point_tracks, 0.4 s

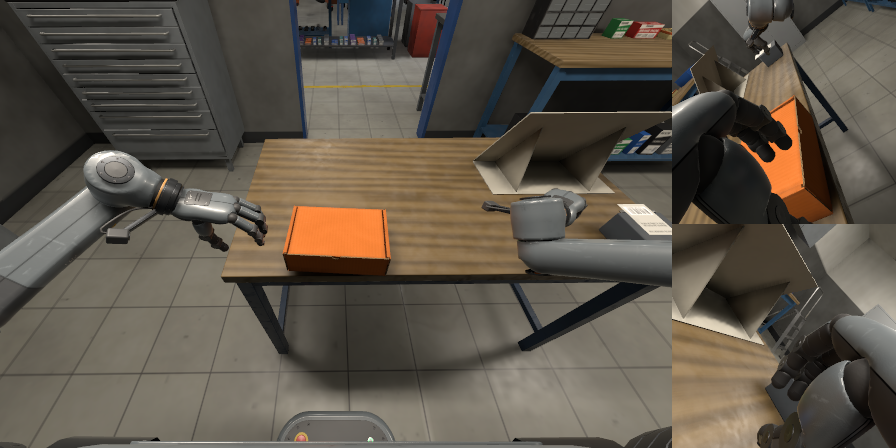R 500 -6 602, 47 47 75, 67 -74 4, 32, tips 17 22 123, 26 71 124, 6 71 125, -15 72 121. L -195 35 523, 26 62 74, -96 25 12, 66, tips 17 -6 124, 27 -88 125, 6 -88 125, -16 -88 121. Base. Head 0 49. Camera 1390, 0 -66 -75
0: (555.3, 191.8, 0.512)
1: (539.6, 228.4, 0.601)
2: (553.6, 212.1, 0.603)
3: (0.017, 0.022, 0.123)
4: (0.026, 0.071, 0.124)
5: (0.006, 0.071, 0.125)
6: (-0.015, 0.072, 0.121)
10: (202.4, 199.9, 0.434)
11: (221.0, 245.2, 0.528)
12: (259.2, 235.0, 0.518)
13: (0.017, -0.006, 0.124)
14: (0.027, -0.088, 0.125)
15: (0.006, -0.088, 0.125)
16: (-0.016, -0.088, 0.121)
base: (0.000, 0.000, 0.000)
head: (0.001, 0.850)

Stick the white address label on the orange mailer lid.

0: (594.8, 201.4, 0.516)
1: (581.7, 235.8, 0.599)
2: (600.0, 220.1, 0.592)
3: (0.017, 0.023, 0.123)
10: (202.4, 199.9, 0.435)
11: (221.0, 245.2, 0.529)
12: (259.1, 235.0, 0.518)
15: (0.006, -0.088, 0.124)
